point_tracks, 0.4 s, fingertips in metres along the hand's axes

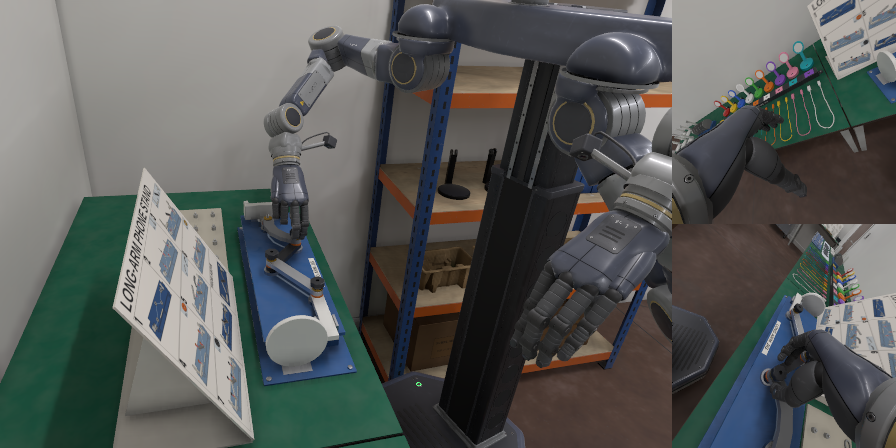R -88 10 1067, -6 88 47, 23 47 -85, 37, tips 15 21 124, 24 73 125, 6 73 125, -10 40 65, -21 39 59. L 248 112 536, -6 88 47, 86 -19 47, 96, tips 15 12 123, 21 -106 124, 4 -106 125, -13 -107 122, -28 -104 102. Base. Camera 613, 6 -88 -47
0: (296.6, 177.1, 1.010)
1: (293.2, 221.4, 1.091)
2: (297.2, 233.7, 1.042)
3 thumb: (0.015, 0.021, 0.124)
4 index: (0.024, 0.073, 0.125)
5 middle: (0.006, 0.073, 0.125)
6 ring: (-0.010, 0.040, 0.065)
7 little: (-0.021, 0.039, 0.059)
10: (592.0, 229.6, 0.480)
11: (591.0, 310.2, 0.563)
12: (522.9, 340.1, 0.509)
13 thumb: (0.015, 0.012, 0.123)
14 index: (0.021, -0.106, 0.124)
15 middle: (0.004, -0.106, 0.125)
16 ring: (-0.013, -0.107, 0.122)
17 little: (-0.028, -0.104, 0.102)
base: (0.000, 0.000, 0.000)

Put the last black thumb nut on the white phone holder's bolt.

0: (275.5, 157.9, 1.016)
1: (275.9, 203.1, 1.098)
2: (274.4, 214.9, 1.047)
3 thumb: (0.015, 0.020, 0.124)
6 ring: (-0.010, 0.040, 0.066)
7 little: (-0.021, 0.040, 0.059)
10: (592.1, 229.7, 0.480)
11: (591.1, 310.3, 0.563)
12: (523.0, 340.2, 0.509)
